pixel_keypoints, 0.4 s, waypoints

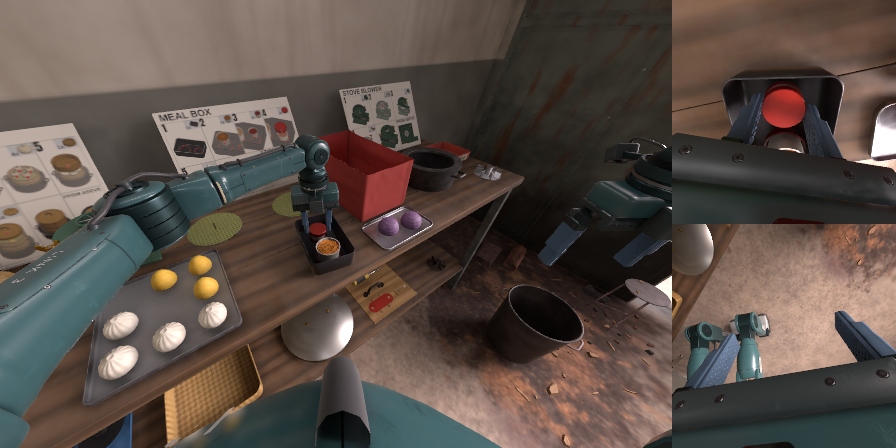R 392 50 348, 0 76 65, 100 1 -1, 110. L -50 7 606, 1 76 65, 99 -10 10, 47. Base. Head 1 40. Camera 439, 0 -76 -64

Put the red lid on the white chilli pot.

R819448504706546503790548503 L478453518491507515470510517 B500500500 E500500
